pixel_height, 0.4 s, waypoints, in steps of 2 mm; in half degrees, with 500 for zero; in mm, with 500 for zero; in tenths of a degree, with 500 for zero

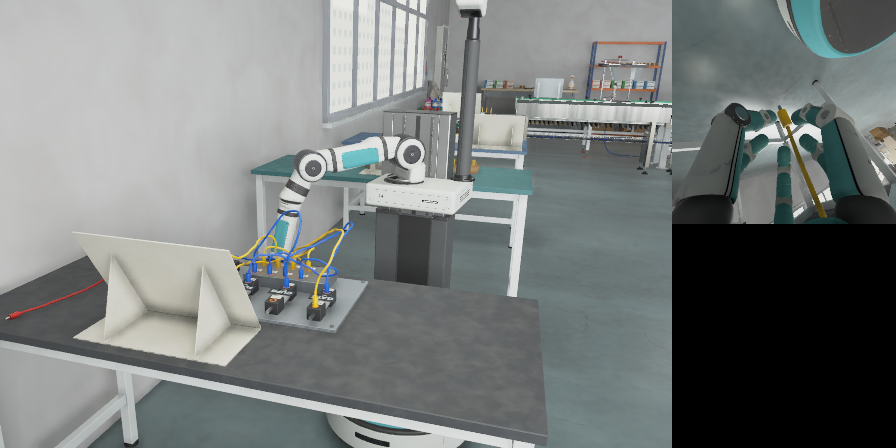R -91 952 1781, 47 81 -34, 64 -58 -51, 40, tips 0 -28 147, 27 -9 146, 17 23 147, -16 22 147, -27 -9 146. Base. Camera 1499, 0 29 96, 100 -1 0

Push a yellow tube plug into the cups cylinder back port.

R311346259503500503501t500500499i501500500m500500500r500499500l499500500 B500500500
